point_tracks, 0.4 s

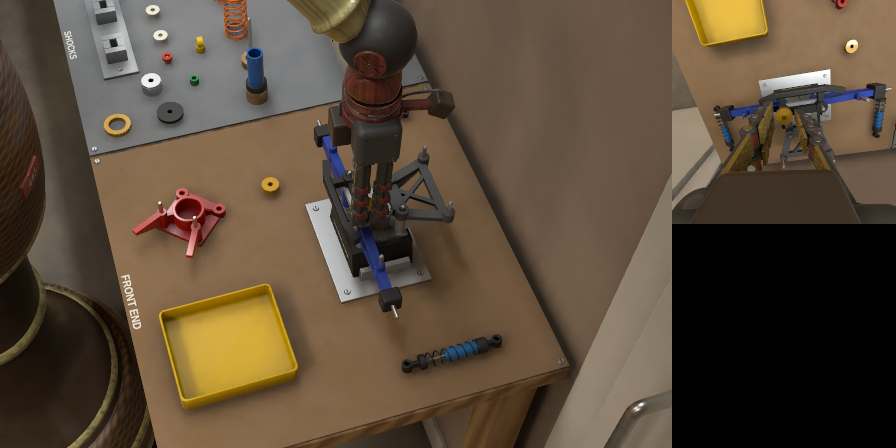R 36 -33 1299, -3 58 82, -19 -80 56, 31. Camera 1191, 2 -58 -82
0: (368.7, 134.9, 1.201)
1: (368.0, 213.2, 1.285)
2: (359.5, 180.9, 1.314)

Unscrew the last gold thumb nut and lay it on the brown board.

0: (368.8, 134.6, 1.201)
1: (366.6, 207.8, 1.289)
2: (360.9, 185.6, 1.309)
